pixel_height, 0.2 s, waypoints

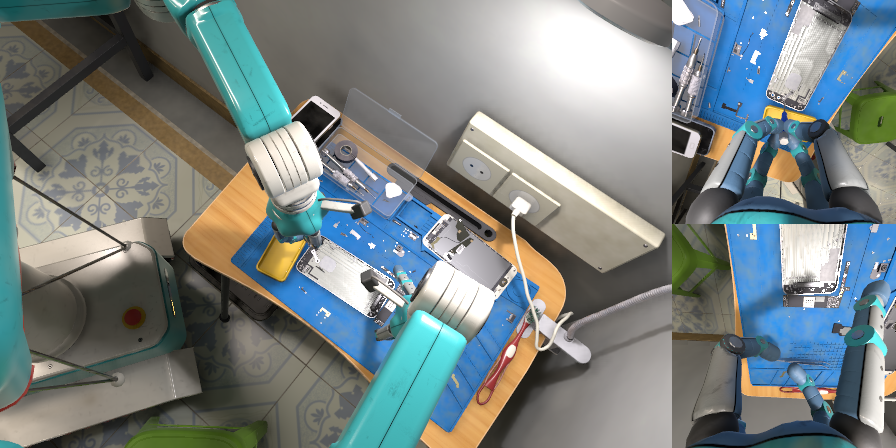R 142 704 105, 0 100 0, 99 0 16, 16, tips 0 -15 111, 93 0 111, 0 14 111, -95 0 110. L -16 686 254, 9 100 -3, 58 -7 -81, 3, tips 0 8 122, 8 0 123, 0 -8 123, -9 0 123. Base. Camera 785, 4 93 36, 100 -5 0

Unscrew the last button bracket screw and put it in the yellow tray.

R409332080500500500501i503500496m500500500r499500499 L304229098506558498497t500490494i484503490m501516490r517503489 B500500500
